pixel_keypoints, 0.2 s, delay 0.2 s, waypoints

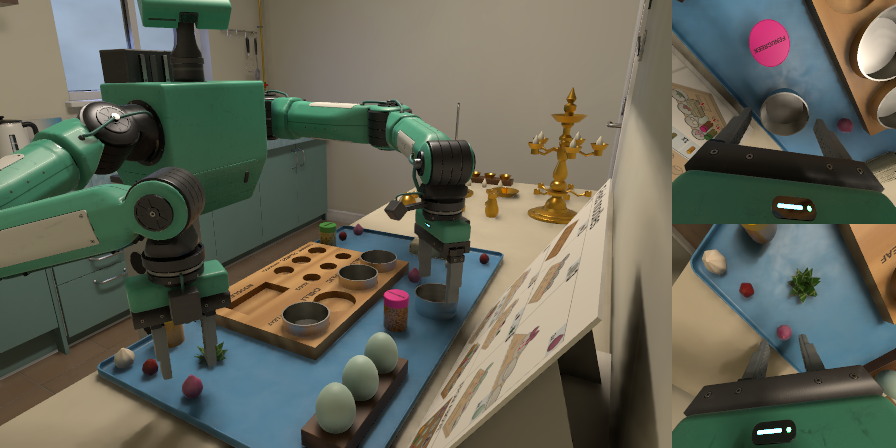R -187 173 567, 1 95 32, 87 -16 46, 44. L 176 100 774, 1 95 32, -25 -31 92, 92. Camera 401, -1 -95 -32

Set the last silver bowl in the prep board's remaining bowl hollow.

R341572501 L603504511586581509614624510
